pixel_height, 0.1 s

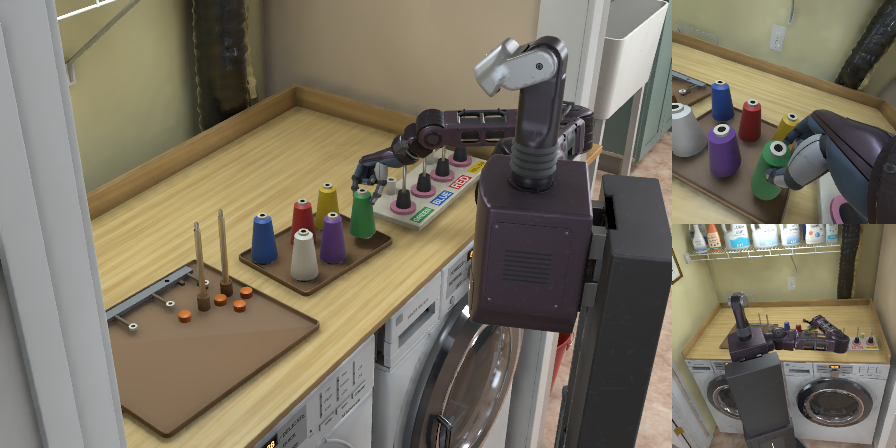R 56 939 1658, -30 90 -30, -74 -2 67, 19, tips 13 16 105, 12 60 106, 6 36 57, -8 34 52, -17 33 47. Base. Camera 1054, 0 52 85, 100 0 0

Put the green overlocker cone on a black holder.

R373171156500508500486t501516497i502484496m500500498r500500498l500500498 B500500500
